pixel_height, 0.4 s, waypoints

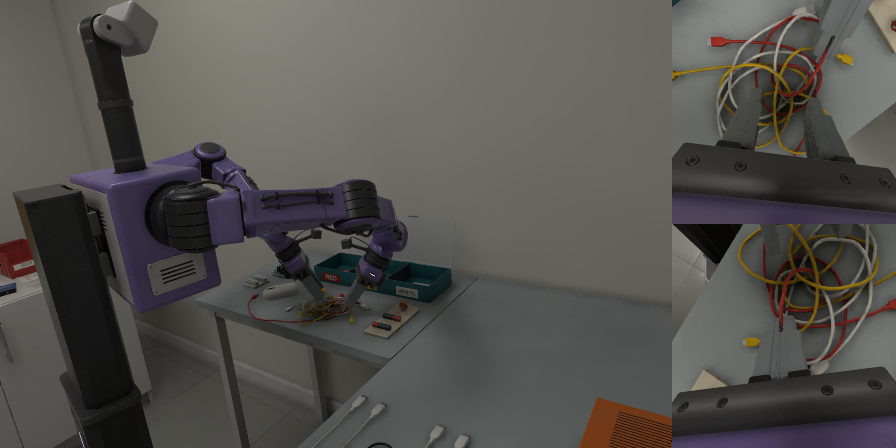R -25 530 1143, -60 80 -2, -3 0 100, 2. L -109 502 1173, 45 89 4, 9 0 -100, 44. Base. Camera 573, -3 26 96, 99 12 0

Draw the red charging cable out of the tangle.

R349300043500501501498 L316289071499498500500 B500500500
